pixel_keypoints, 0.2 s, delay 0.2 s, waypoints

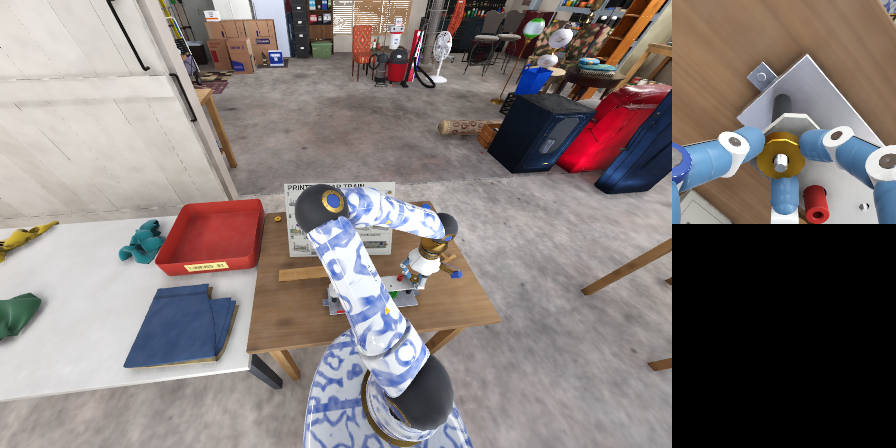R 261 179 739, 0 68 74, -91 30 -28, 24, tips 0 -22 147, 16 10 147, -17 10 146. Base. Camera 779, 0 -68 -73

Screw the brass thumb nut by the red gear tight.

R588548498584575500571583496t500499500i501500500m499501500 B501500500
